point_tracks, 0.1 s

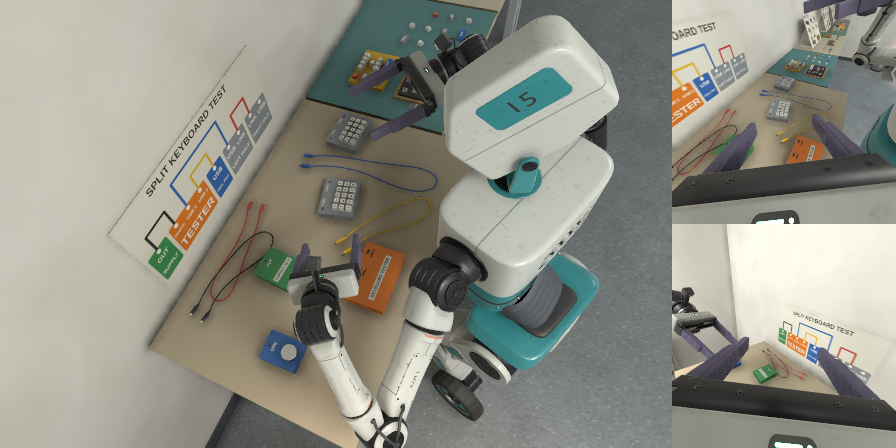R 62 -241 1063, -89 45 13, -31 -78 54, 128. L -11 47 1066, 9 -48 87, 96 -19 -21, 103. Base. Camera 2017, -14 -48 -87
0: (414.2, 84.2, 1.047)
1: (376.1, 134.7, 1.023)
2: (352.3, 89.3, 1.102)
10: (323.8, 277.0, 0.962)
11: (357.5, 239.7, 1.054)
12: (303.1, 250.1, 1.079)
base: (0.000, 0.000, 0.000)

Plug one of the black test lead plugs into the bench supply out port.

0: (414.1, 84.2, 1.047)
1: (376.0, 134.7, 1.023)
2: (352.2, 89.3, 1.103)
10: (302.8, 264.7, 0.977)
11: (325.5, 239.6, 1.090)
12: (287.7, 257.1, 1.099)
